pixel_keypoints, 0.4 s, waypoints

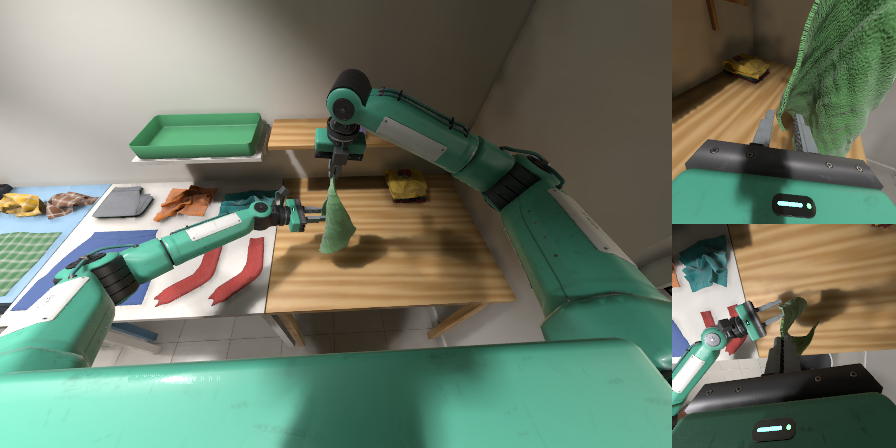R -6 -135 594, -14 47 87, 99 3 15, 3. L -48 -34 786, 91 -4 42, 31 75 -58, 29. Base. Head -3 52. Camera 792, 0 -62 -79

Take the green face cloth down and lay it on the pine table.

R504368500494423501500423499 L452486501486489507485480494 B500500500
